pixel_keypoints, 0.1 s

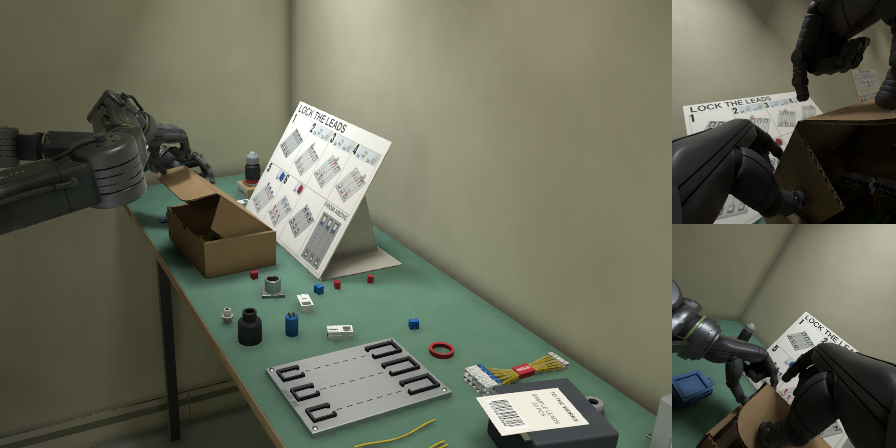R -334 -128 1436, 12 75 66, 67 -55 50, 33, tips 13 8 104, 13 71 105, 5 36 63, -8 34 56, -18 33 50. L -293 -82 1513, 54 81 -23, -82 57 10, 23, tips 11 -15 105, 12 -65 106, 6 -37 61, -8 -34 54, -18 -33 49. Base. Camera 593, 3 -93 -36

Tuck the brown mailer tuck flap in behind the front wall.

R323335500331416501348399499t500500500i500500501m500500500r500499500l501499500 L340380500360450500373436500t501500500i500502500m500500499r500500500l500500500 B500500500
